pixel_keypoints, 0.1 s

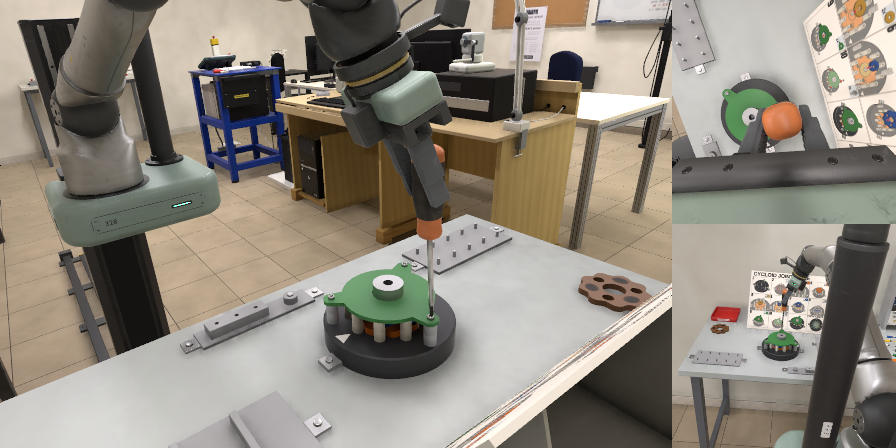R 93 -38 470, 43 77 47, 38 32 -87, 33. Base. Camera 389, -6 -91 -40

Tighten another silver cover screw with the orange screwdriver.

R543294509581446478592455536 B500500500
